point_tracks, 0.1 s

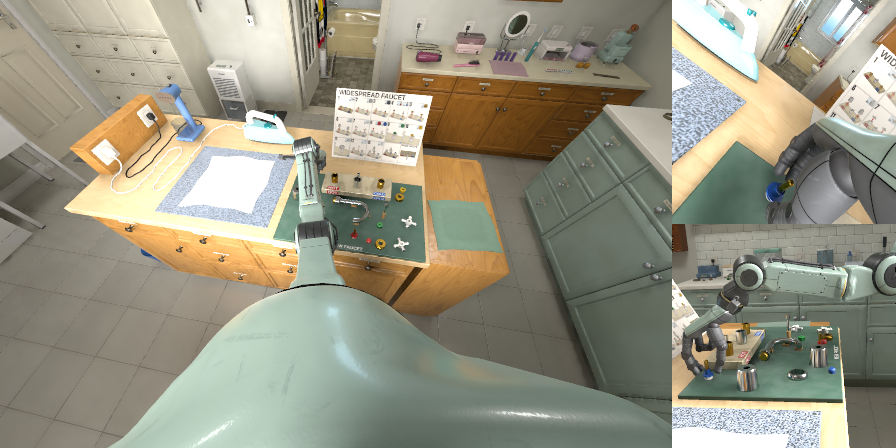R -99 -226 1013, 0 56 83, 19 -81 55, 33, tips 19 30 148, 31 82 150, 8 82 150, -14 49 80. Camera 762, 0 -56 -83
0: (310.8, 151.1, 0.914)
1: (311.7, 177.1, 0.999)
2: (314.6, 169.0, 1.028)
3: (0.019, 0.030, 0.148)
4: (0.031, 0.082, 0.150)
5: (0.008, 0.082, 0.150)
6: (-0.014, 0.049, 0.080)

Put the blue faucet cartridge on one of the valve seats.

0: (311.1, 153.6, 0.924)
1: (311.9, 179.1, 1.009)
2: (314.8, 171.0, 1.038)
5: (0.008, 0.082, 0.149)
